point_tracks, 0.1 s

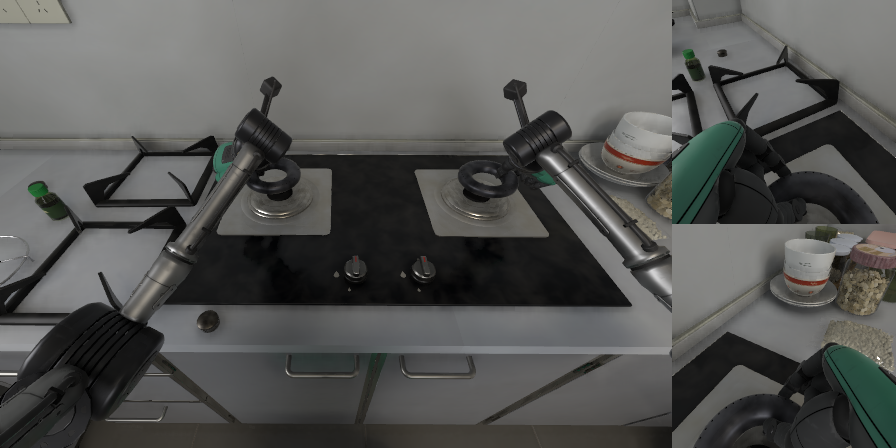R 372 -107 613, -8 22 97, 98 -14 11, 10, tips 18 31 124, 15 67 125, 7 45 63, -10 43 56, -22 42 51. L -185 -114 617, 10 21 97, 98 13 -13, 12, tips 17 -27 124, 15 -63 125, 7 -45 62, -10 -43 55, -22 -41 50. Base. Head 0 35. Camera 432, 0 -70 -71
0: (553.5, 146.4, 0.496)
1: (501.0, 174.1, 0.611)
2: (513.8, 172.5, 0.615)
3: (0.018, 0.031, 0.124)
4: (0.015, 0.067, 0.125)
5: (0.007, 0.045, 0.063)
6: (-0.010, 0.043, 0.056)
7: (-0.022, 0.042, 0.051)
10: (223.0, 144.4, 0.500)
11: (256.5, 171.4, 0.615)
12: (242.7, 169.9, 0.619)
13: (0.017, -0.027, 0.124)
14: (0.015, -0.063, 0.125)
15: (0.007, -0.045, 0.062)
16: (-0.010, -0.043, 0.055)
17: (-0.022, -0.041, 0.050)
base: (0.000, 0.000, 0.000)
head: (0.000, 0.604)

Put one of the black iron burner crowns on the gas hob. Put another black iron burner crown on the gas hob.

0: (555.4, 146.7, 0.495)
1: (504.4, 173.9, 0.611)
2: (512.8, 172.9, 0.613)
3: (0.023, 0.071, 0.104)
4: (0.022, 0.028, 0.105)
7: (-0.021, 0.041, 0.051)
10: (223.8, 143.9, 0.498)
11: (254.7, 170.8, 0.614)
12: (245.9, 169.8, 0.616)
13: (0.022, -0.069, 0.104)
14: (0.024, -0.024, 0.104)
16: (-0.011, -0.043, 0.055)
base: (0.001, 0.001, 0.007)
head: (-0.001, 0.603)
